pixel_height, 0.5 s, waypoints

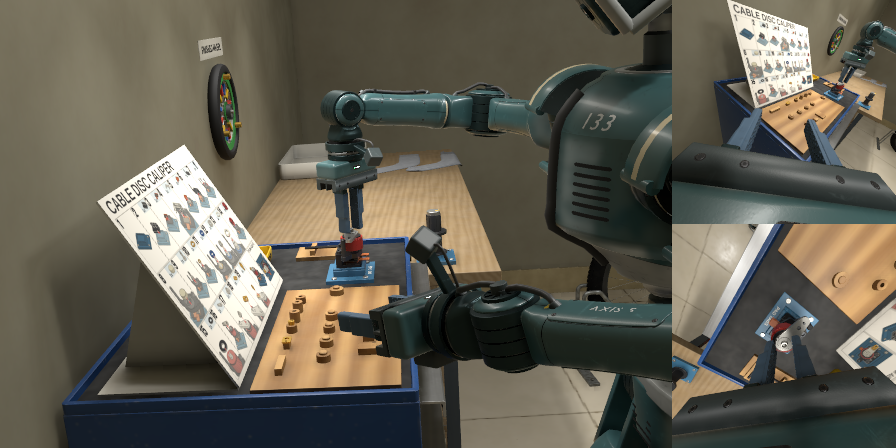R -2 369 1364, 0 100 0, -68 0 -73, 23. L 17 322 808, -56 20 80, 82 0 57, 60. Base. Camera 466, -2 26 97, 100 8 0

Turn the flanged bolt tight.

R349223097501366500500 L373312144
